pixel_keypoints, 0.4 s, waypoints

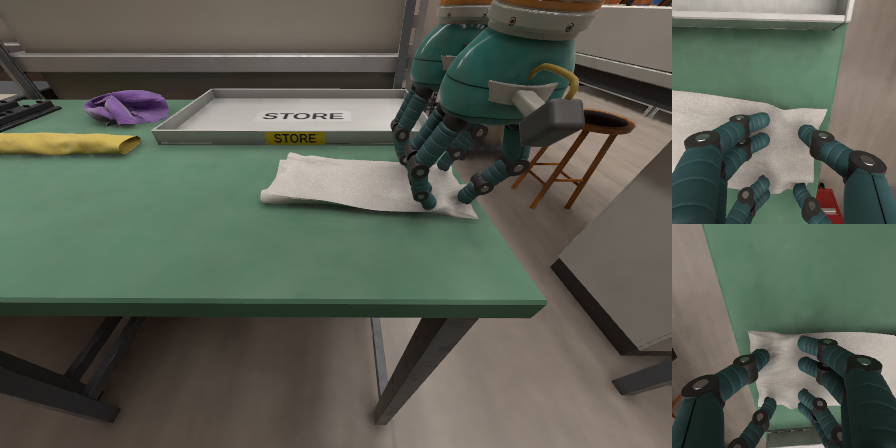R 128 -38 274, -2 64 77, -100 -4 0, 27, tips 0 -23 145, 12 21 147, -12 22 147. L 130 -90 336, 0 76 65, 100 2 -2, 28, tips 0 23 145, 12 -22 147, -12 -22 147. Base. Head 0 43. Camera 184, 0 -73 -68

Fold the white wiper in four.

R670283524630455515593452514t500500500i500500500m500500500 L619256516609408510575407509t500500500i500500500m500500499 B500500500
